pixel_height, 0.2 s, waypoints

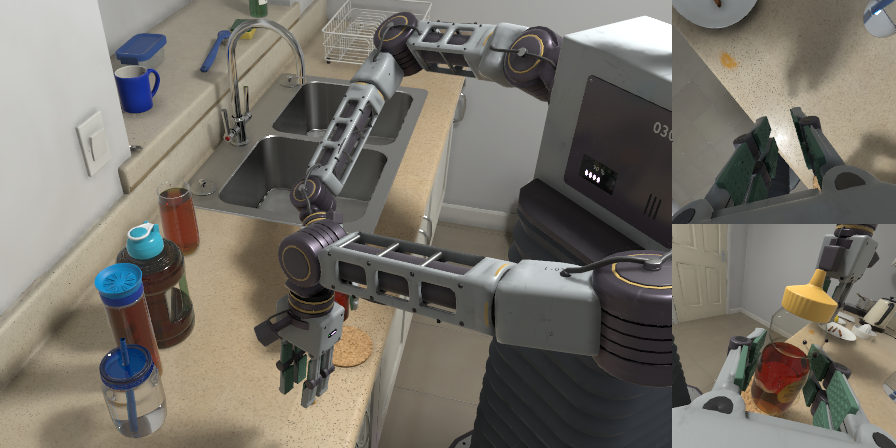R -3 776 828, 18 25 -95, -98 1 -19, 56. L -48 758 626, -9 99 -11, -80 0 60, 29. Camera 893, 0 60 80, 100 0 0

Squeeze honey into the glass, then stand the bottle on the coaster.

R345313092501494500498 L303381134
